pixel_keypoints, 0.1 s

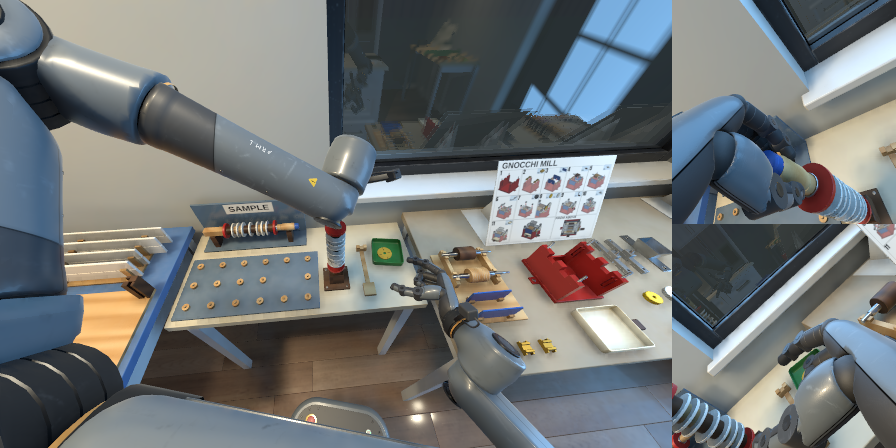R 170 125 548, -77 -17 62, 61 -48 62, 50, tips 16 1 123, 28 91 125, 6 44 74, -13 40 66. L 1 -35 556, 0 68 73, 33 69 -64, 23, tips 17 -26 124, 25 -65 124, 6 -65 125, -13 -40 67. Head 8 47. Camera 715, 0 -68 -73

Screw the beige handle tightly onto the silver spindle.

R622601500561589496574561504t500500500i500499500m500500500r500500500 L499415501498483511500473490t502474491i499511496m500514495r500500497
